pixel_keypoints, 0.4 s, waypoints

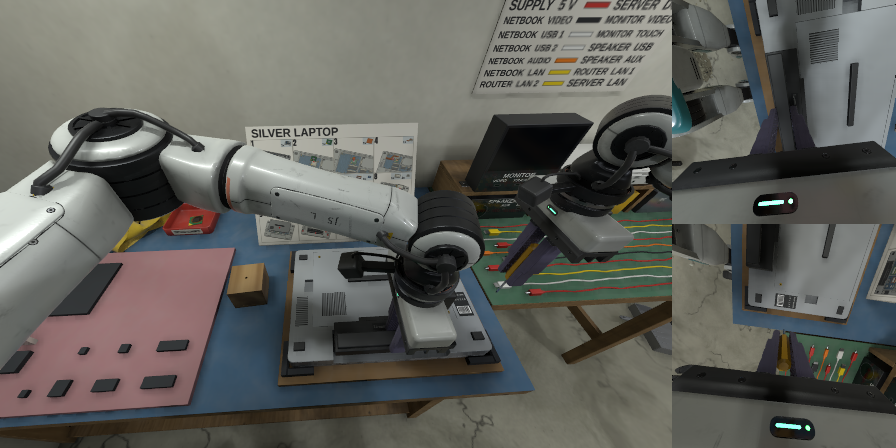R 315 88 438, 0 71 70, -5 -70 71, 17. L 101 189 414, 0 71 71, -6 -71 70, 24. Base. Head 0 45. Camera 1335, 0 -71 -71

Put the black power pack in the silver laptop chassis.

R716501500677579514670565487 L567621503556661483558680522 B500500500
